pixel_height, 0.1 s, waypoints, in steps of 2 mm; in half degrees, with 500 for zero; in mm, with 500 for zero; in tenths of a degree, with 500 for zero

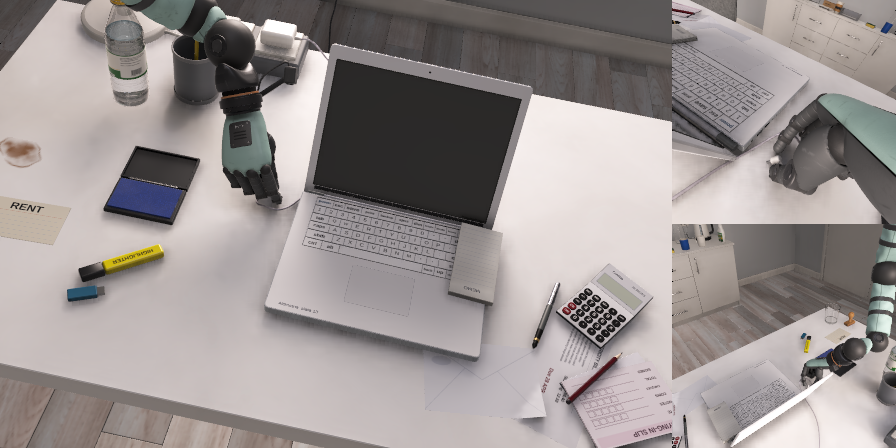R -4 880 849, 32 95 0, 0 0 -100, 6, tips 15 31 124, 22 61 126, 5 44 70, -11 41 62, -27 39 56. Base. Camera 1628, 8 74 67, 99 -11 0

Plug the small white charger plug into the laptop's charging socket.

R273190374501499501499t500501500i500500500m500500504r500499504l500499503 B500500500
